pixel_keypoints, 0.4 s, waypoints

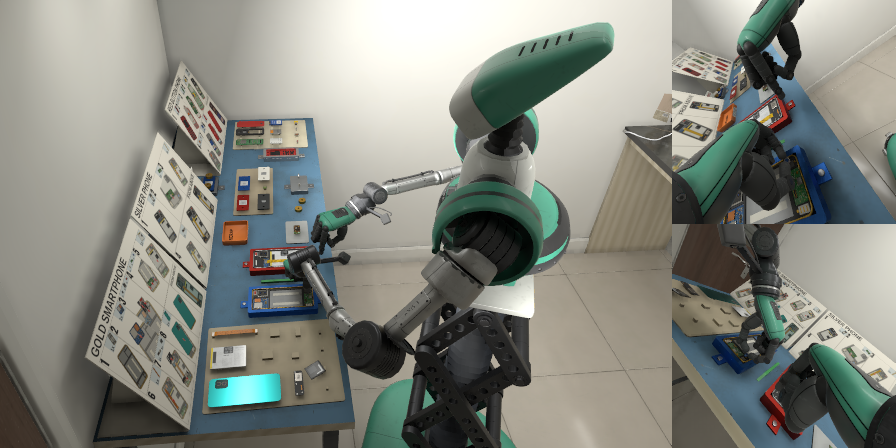R -41 74 1557, -40 84 38, -78 -9 -62, 0, tips 21 44 80, 17 47 124, 6 44 74, -10 40 66, -22 39 59. L -82 172 1506, -2 79 61, 17 61 -78, 0, tips 18 -36 106, 19 -55 108, 6 -44 70, -10 -41 62, -21 -40 56. Base. Camera 1941, 2 -79 -62

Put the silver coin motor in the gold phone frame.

R502484500t500500500i500500500m500500500r500500500l500500500 L468544501470597501469589501t500498499i500502499m500500501r500500500l500500500 B500500500
